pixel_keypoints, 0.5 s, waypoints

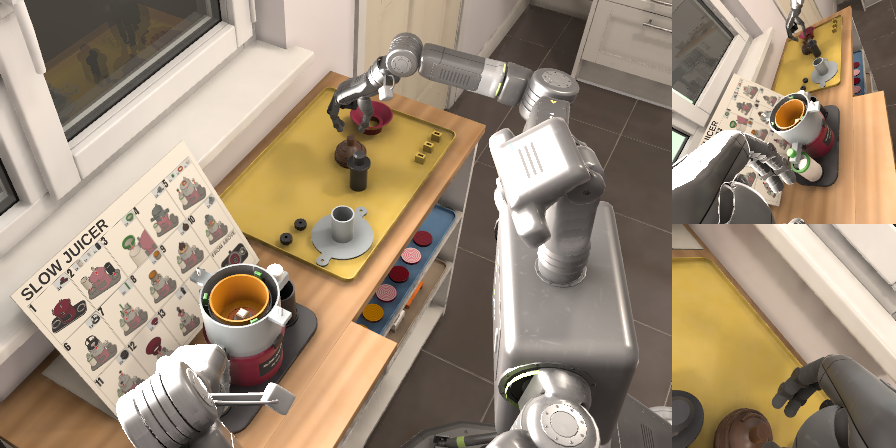R 34 -221 1630, -1 67 74, -98 -16 14, 31, tips 15 24 124, 24 70 126, 6 70 125, -10 40 66, -21 39 60. L -147 224 883, 0 67 74, 7 74 -67, 32, tips 15 -23 124, 24 -70 125, 6 -70 125, -10 -40 66, -22 -39 59. Base. Camera 1957, 0 -68 -74

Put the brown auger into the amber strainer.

R515309517526375516502369516t499500500i500500500m500500500r499500500l500500500 L366693500378804498380742502t500500500i500500500r500500500l501500499 B500500500
